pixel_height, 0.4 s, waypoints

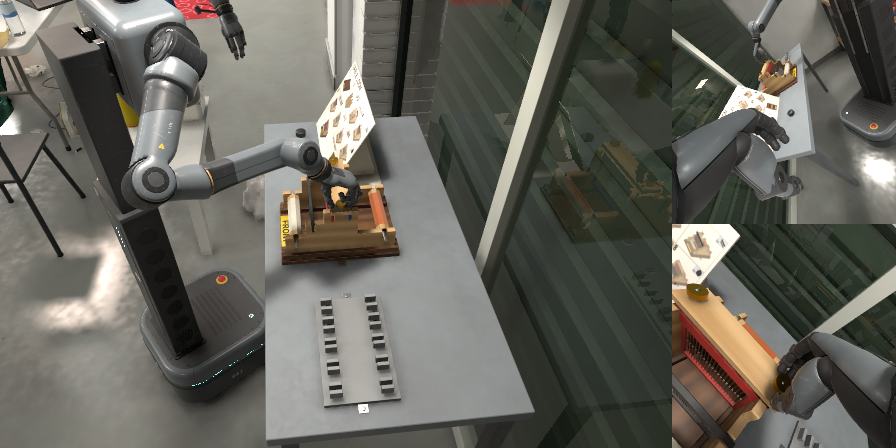R 12 895 1000, 0 100 -1, 94 0 33, 30, tips 16 24 123, 26 69 124, 6 70 125, -13 40 66. L -382 858 1812, 12 99 -2, -49 8 87, 52, tips 17 -12 124, 27 -81 125, 6 -81 125, -13 -40 66. Base. Camera 1105, 0 70 71, 100 0 0

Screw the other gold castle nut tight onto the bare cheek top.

R340201211501445500499t500500500i500500500m500500500r500500500 L235051247500500500499t500500500i500500500m500500500r500500499 B500500500
